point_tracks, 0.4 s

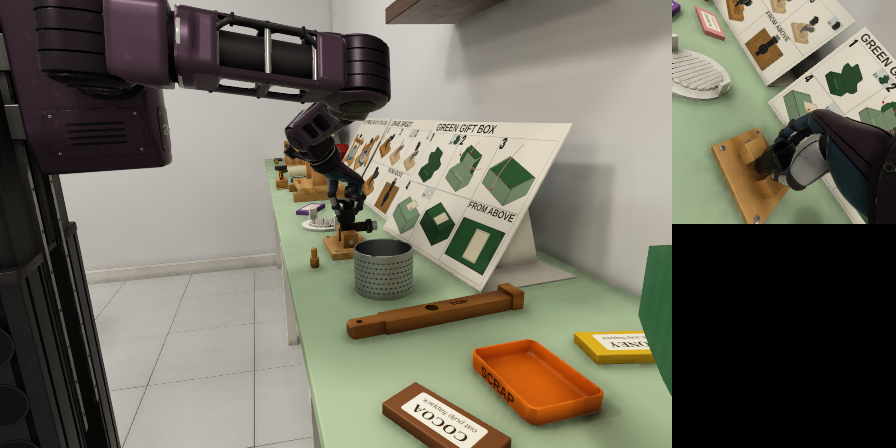R 19 -29 918, 4 96 26, 81 -18 56, 26, tips 7 19 104, 22 57 105, 3 60 105, -8 35 47, -18 35 43. Base. Camera 296, -4 -97 -26
0: (342.1, 154.3, 0.886)
1: (335.3, 211.4, 0.905)
2: (352.2, 207.9, 0.931)
3: (0.007, 0.019, 0.104)
4: (0.022, 0.057, 0.105)
5: (0.003, 0.060, 0.105)
6: (-0.008, 0.035, 0.047)
7: (-0.018, 0.035, 0.043)
base: (0.000, 0.000, 0.000)

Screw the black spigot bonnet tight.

0: (342.6, 154.0, 0.886)
1: (338.5, 210.5, 0.909)
2: (350.6, 208.3, 0.924)
3: (0.021, 0.062, 0.081)
4: (0.018, 0.037, 0.097)
5: (0.004, 0.037, 0.094)
6: (-0.008, 0.036, 0.046)
